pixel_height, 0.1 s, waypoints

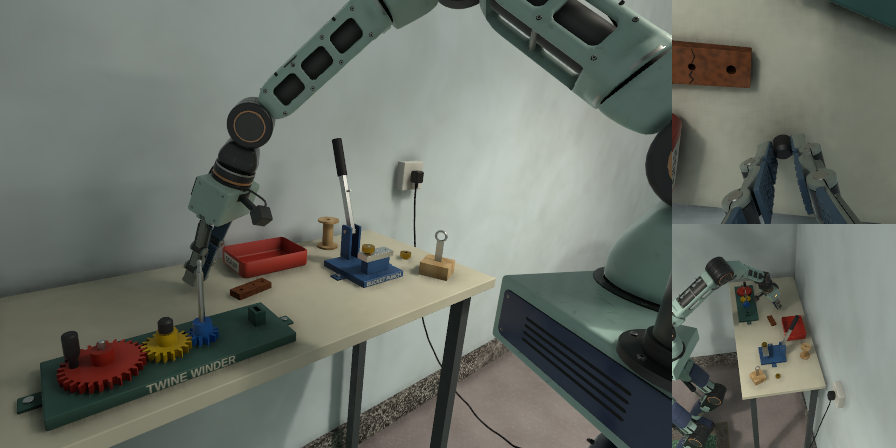R -227 276 626, -37 92 12, -31 0 -95, 17. Camera 316, 1 27 96, 100 -5 0

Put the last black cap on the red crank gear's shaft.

R194264057499501500493
